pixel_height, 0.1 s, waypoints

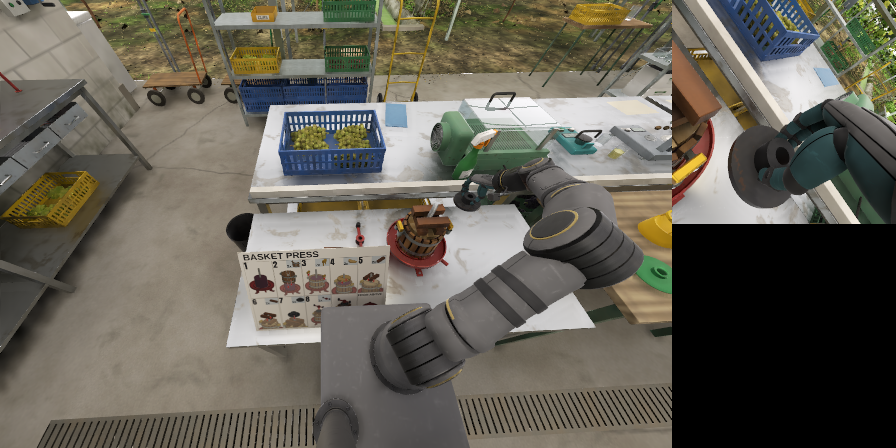R 438 553 500, 0 100 0, -28 0 96, 29, tips 13 18 104, 17 60 106, 3 60 105. Base. Camera 808, 0 82 58, 100 0 0

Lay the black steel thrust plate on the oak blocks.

R456189317500477500486t502524492i500483495m500491497 B500499500
